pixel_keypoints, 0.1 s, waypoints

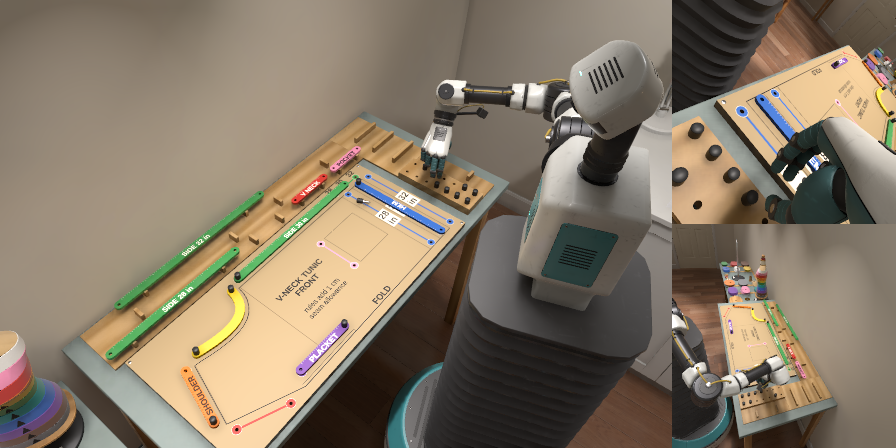R 304 -161 1707, -1 69 72, -33 68 -65, 21, tips 15 29 124, 23 65 126, 6 65 126, -10 40 66, -21 39 59. Base. Camera 1248, 0 -66 -75

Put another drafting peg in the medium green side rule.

R606380515603420516599436513t500500500i500500500m500500500l500500500 B500499500
